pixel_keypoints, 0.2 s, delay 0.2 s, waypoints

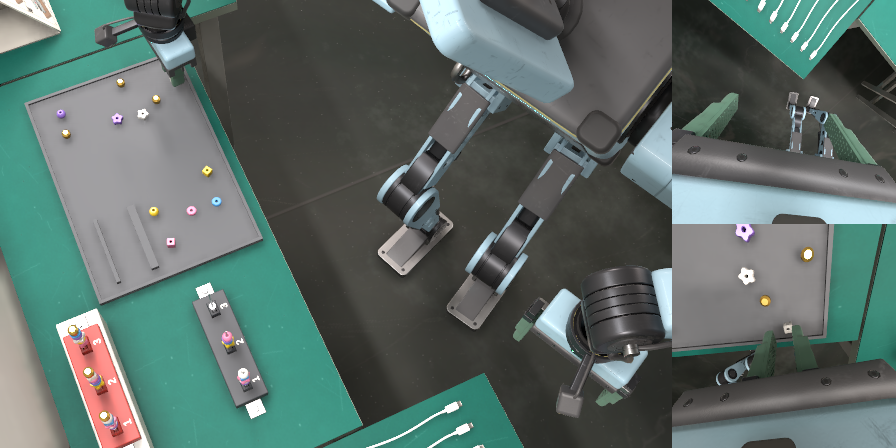R -261 -244 1454, -4 39 92, -52 -79 32, 22. L 270 165 1077, -4 39 92, -77 -60 22, 110. Base. Camera 2099, 4 -39 -92

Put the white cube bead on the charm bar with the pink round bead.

R327203504343283504331254504 L756664500681655500770759500 B500500500
